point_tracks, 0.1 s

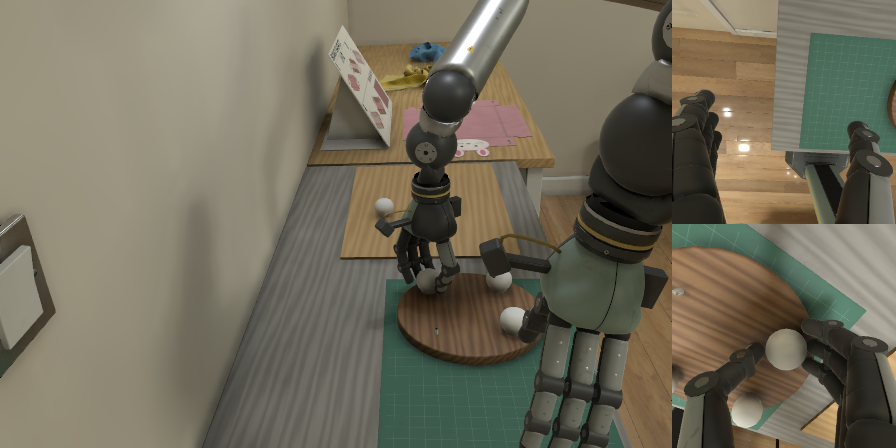R 156 89 1053, 6 89 45, -50 -37 79, 40, tips 0 -28 145, 23 26 146, 0 30 147, -23 25 146. L 187 141 568, -19 86 48, 11 -47 88, 126, tips 0 76 145, 23 -74 147, 0 -74 147, -23 -74 147. Base. Camera 617, -7 -89 -45
0: (429.4, 211.5, 0.999)
1: (439.9, 284.4, 1.029)
2: (417.7, 268.7, 1.077)
3: (0.000, -0.028, 0.145)
4: (0.023, 0.026, 0.146)
5: (0.000, 0.030, 0.147)
6: (-0.023, 0.025, 0.146)
10: (594.8, 269.9, 0.511)
11: (529.5, 329.5, 0.633)
12: (559.6, 442.4, 0.504)
13: (0.000, 0.076, 0.145)
14: (0.023, -0.074, 0.147)
15: (0.000, -0.074, 0.147)
16: (-0.023, -0.074, 0.147)
base: (0.000, 0.000, 0.000)

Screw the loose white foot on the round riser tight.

0: (429.3, 211.7, 0.998)
1: (439.0, 284.6, 1.029)
2: (418.5, 269.0, 1.075)
3: (0.000, -0.024, 0.145)
4: (0.023, 0.022, 0.146)
5: (0.000, 0.031, 0.147)
6: (-0.023, 0.023, 0.146)
10: (594.6, 270.0, 0.511)
11: (529.5, 329.8, 0.633)
12: (559.6, 442.5, 0.504)
